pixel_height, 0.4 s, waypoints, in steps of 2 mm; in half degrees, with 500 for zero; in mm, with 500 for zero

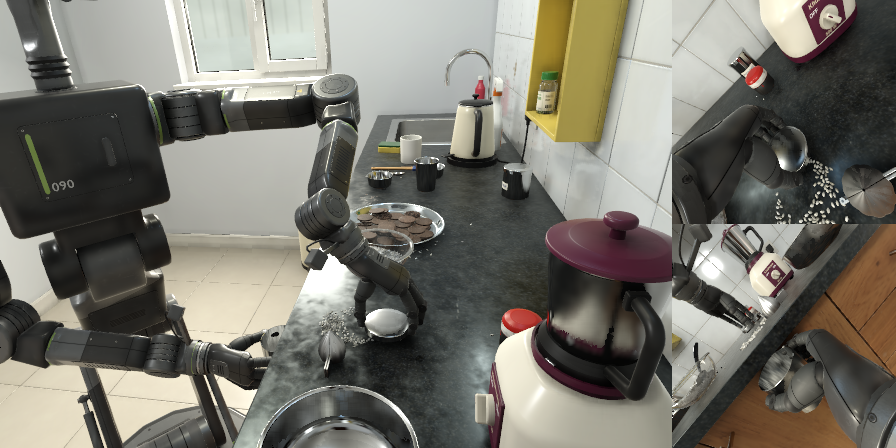R -138 556 654, 84 9 54, 54 0 -84, 68, tips 15 5 124, 21 88 125, 4 89 125, -12 89 121, -28 89 109. L 60 476 602, 2 100 -1, -96 2 27, 72, tips 14 -2 124, 22 -89 125, 4 -89 125, -13 -82 121, -28 -84 109. Camera 1410, -3 42 91, 100 6 0

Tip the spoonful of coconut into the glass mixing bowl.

R282344427500500500485t502523498i499489500m500494499r500496500l500500500 L374320467501503500485t502469498i499518499m500509499r500503499
